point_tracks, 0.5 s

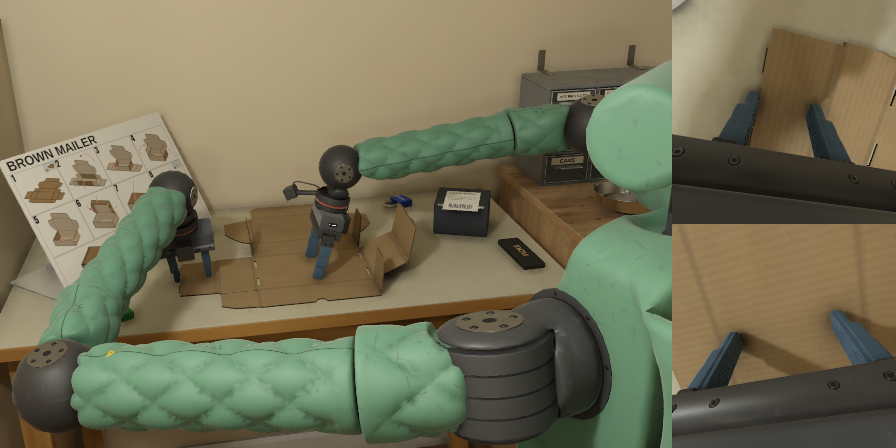R -43 78 1590, -26 91 33, -17 -38 91, 94. L -288 97 1555, 4 73 69, 98 -17 11, 51. Camera 698, -2 -92 -38
0: (328.8, 207.4, 1.551)
1: (318.1, 273.0, 1.538)
2: (310.1, 249.6, 1.642)
10: (180.6, 228.4, 1.472)
11: (209.1, 268.5, 1.559)
12: (173.6, 274.6, 1.551)

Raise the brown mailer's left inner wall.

0: (328.4, 213.9, 1.555)
1: (317.9, 279.4, 1.543)
2: (309.8, 255.5, 1.647)
10: (180.7, 220.1, 1.468)
11: (211.3, 259.8, 1.554)
12: (176.7, 267.2, 1.548)
